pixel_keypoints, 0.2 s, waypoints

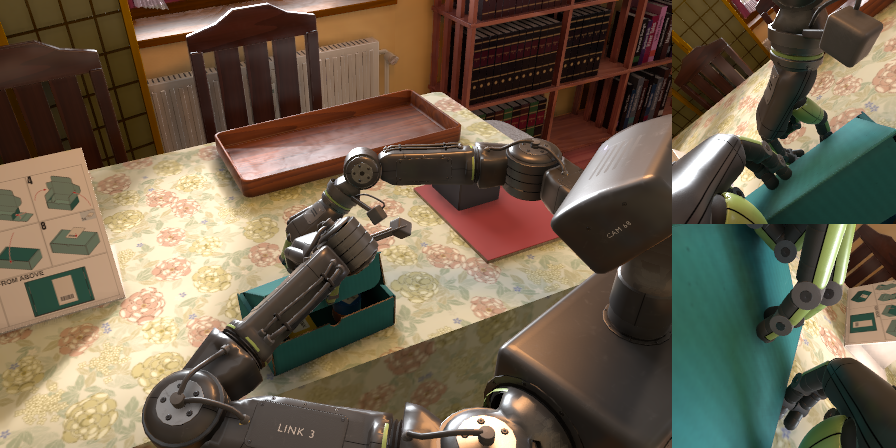R -51 83 1149, -5 77 64, -91 23 -34, 28, tips 15 25 124, 24 68 125, 6 69 126, -10 40 66, -21 39 60. L -26 98 1017, -3 71 70, 47 63 -62, 60, tips 15 -11 124, 24 -87 126, 6 -86 125, -10 -41 61, -22 -40 56. Base. Camera 1544, -5 -81 -58

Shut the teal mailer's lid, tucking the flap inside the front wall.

R474492499486558500460569498t500500500i500500500m500501500r500499501l501500500 L486518503494614505474568502t500501500i499499500m500500500r500500501l500500501 B500500500
